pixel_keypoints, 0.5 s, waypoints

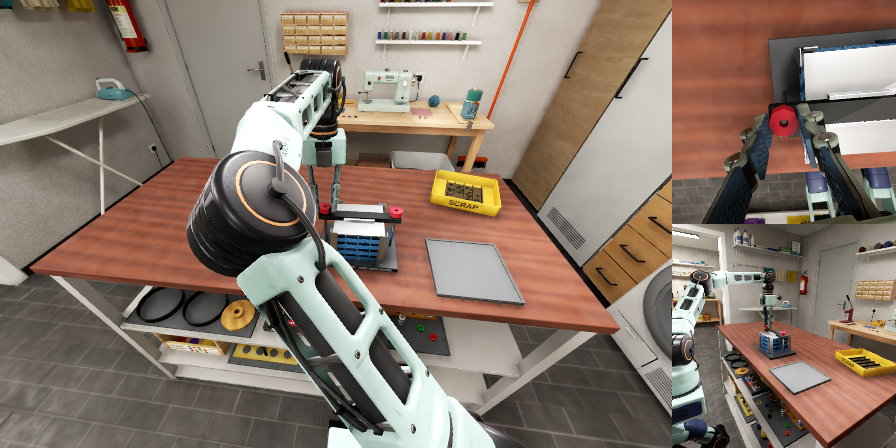R -28 -53 637, 0 77 64, 100 -4 6, 30. Base. Head 6 40. Camera 521, 0 -77 -64

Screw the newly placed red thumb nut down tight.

R487404500476469499501468501 E499500
